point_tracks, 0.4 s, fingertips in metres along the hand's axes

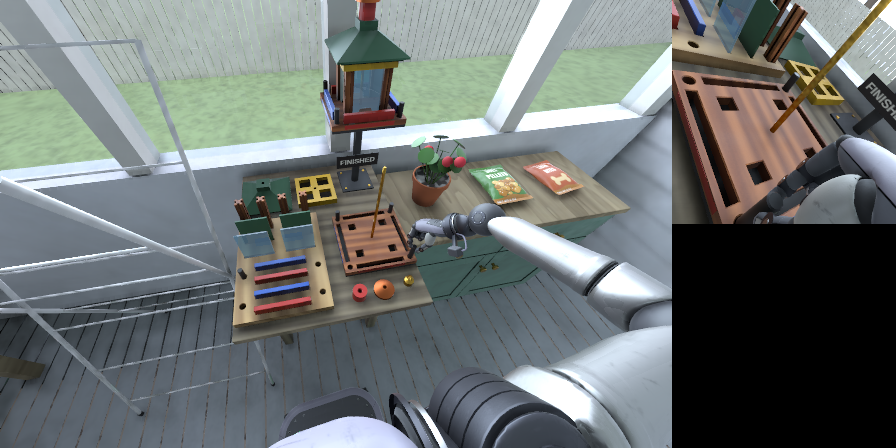R 217 63 682, -17 71 68, -66 -60 46, 3, tips 12 28 104, 13 50 105, 6 38 54, -9 36 48. Base. Head -15 51. Camera 1440, 0 -63 -78
0: (432.8, 213.8, 0.600)
1: (417.0, 248.6, 0.676)
2: (410.2, 243.3, 0.687)
3 thumb: (0.012, 0.028, 0.104)
4 index: (0.013, 0.050, 0.105)
5 middle: (0.006, 0.038, 0.054)
6 ring: (-0.009, 0.036, 0.048)
base: (0.000, 0.000, 0.000)
head: (-0.269, 0.890)

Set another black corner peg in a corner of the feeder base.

0: (432.3, 215.0, 0.603)
1: (416.2, 249.2, 0.679)
2: (410.4, 244.6, 0.689)
3 thumb: (0.014, 0.036, 0.102)
4 index: (0.014, 0.042, 0.103)
